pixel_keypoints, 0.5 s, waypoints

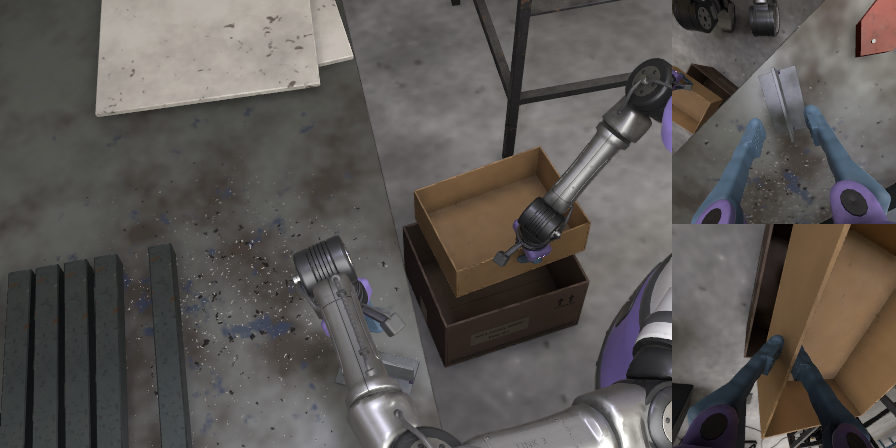R 399 62 1968, 2 33 94, -36 -88 32, 3. L 45 179 1379, 28 58 76, -31 81 -50, 50. Camera 2093, -9 -55 -83

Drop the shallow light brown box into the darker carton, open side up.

R688551540680579538677569537 L507614500
